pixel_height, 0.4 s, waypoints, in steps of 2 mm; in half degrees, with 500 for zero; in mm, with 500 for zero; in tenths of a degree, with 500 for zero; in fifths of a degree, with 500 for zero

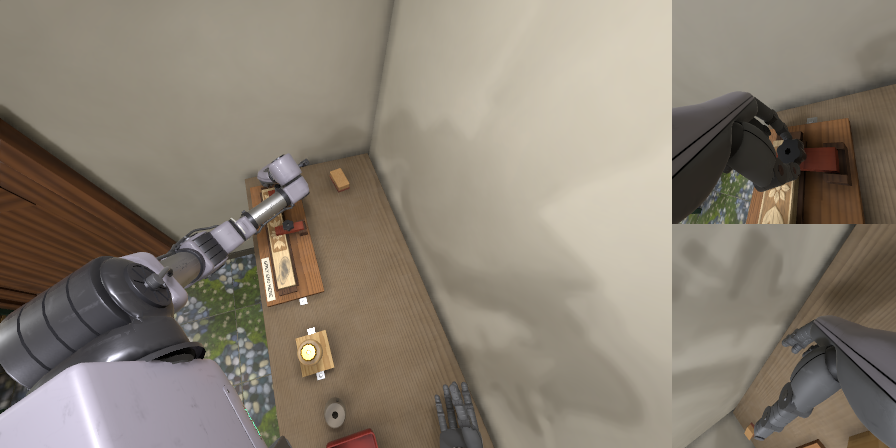R 260 650 -68, -5 8 100, 47 88 -5, 96, tips 15 -12 123, 26 105 124, 5 106 125, -16 106 122, -40 102 103. L -211 775 553, 0 100 -1, 71 -1 -70, 17, tips 15 -24 124, 22 -67 125, 5 -45 63, -12 -43 56, -28 -40 51. Base. Head 50 63. Camera 1651, 0 89 45, 100 0 0

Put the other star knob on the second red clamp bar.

R456389500t500500500i500500500 L278186433500500500484t506466487i497533485m500500500r500502500l500500500 B500500500
